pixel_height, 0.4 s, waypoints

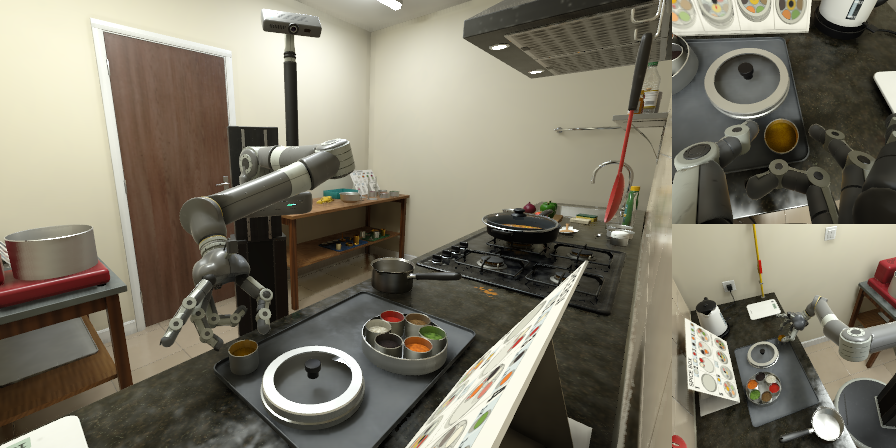R -187 338 564, 41 70 -58, -80 -2 -60, 68, tips 0 -47 176, 30 126 155, 0 45 178, -30 -25 119. Camera 419, 0 22 98, 100 0 0

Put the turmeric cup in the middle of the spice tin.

R241344049500500500499t500500500m500500500r500500500
